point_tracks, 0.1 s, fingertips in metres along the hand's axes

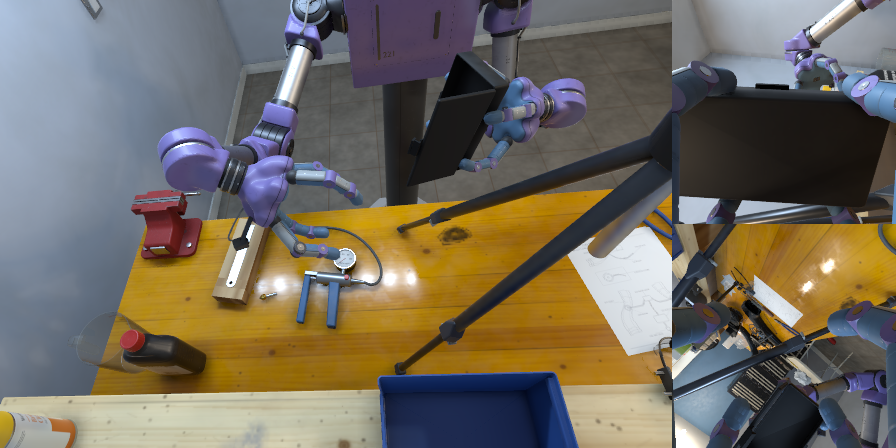R 0 -15 687, 89 33 32, 11 -83 54, 124, tips 0 -77 179, 66 0 179, 0 66 179, -65 0 179. L 238 -197 703, -92 22 -34, -37 -15 92, 142, tips 0 83 180, 78 10 180, -4 -79 180, -81 -8 179. Camera 895, -14 -53 -84
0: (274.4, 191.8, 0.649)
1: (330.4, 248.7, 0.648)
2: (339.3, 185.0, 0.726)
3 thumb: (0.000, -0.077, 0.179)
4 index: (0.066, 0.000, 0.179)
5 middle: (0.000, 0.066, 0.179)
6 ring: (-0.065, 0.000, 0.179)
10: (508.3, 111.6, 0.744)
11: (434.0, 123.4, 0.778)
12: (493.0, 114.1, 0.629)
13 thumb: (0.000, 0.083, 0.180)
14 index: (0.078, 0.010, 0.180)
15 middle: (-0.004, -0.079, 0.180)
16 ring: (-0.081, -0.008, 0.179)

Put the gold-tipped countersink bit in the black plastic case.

0: (270.8, 199.7, 0.664)
1: (317.9, 256.9, 0.683)
2: (337.2, 198.1, 0.727)
3 thumb: (0.000, -0.066, 0.179)
4 index: (0.054, 0.000, 0.179)
5 middle: (0.000, 0.054, 0.179)
6 ring: (-0.053, 0.000, 0.179)
10: (508.2, 111.3, 0.743)
11: (436.1, 122.8, 0.771)
12: (489.7, 114.1, 0.635)
13 thumb: (0.000, 0.063, 0.179)
14 index: (0.049, 0.000, 0.177)
15 middle: (0.002, -0.048, 0.177)
16 ring: (-0.047, -0.002, 0.176)
